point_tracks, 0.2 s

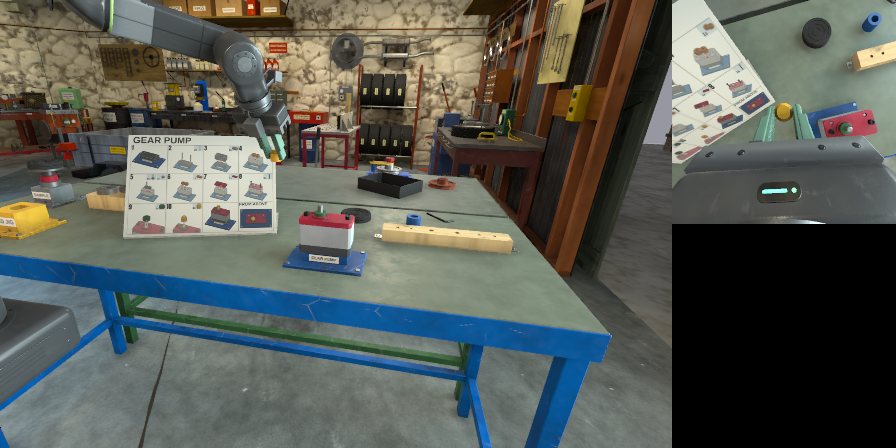R -145 -168 796, 16 63 76, 93 15 -33, 25. Base. Camera 367, 2 -93 -36
0: (256.7, 107.0, 0.705)
1: (265.8, 151.5, 0.803)
2: (282.2, 153.0, 0.788)
base: (0.000, 0.000, 0.000)

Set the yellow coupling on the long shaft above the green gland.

0: (272.3, 117.3, 0.682)
1: (284.3, 162.1, 0.778)
2: (296.5, 163.7, 0.764)
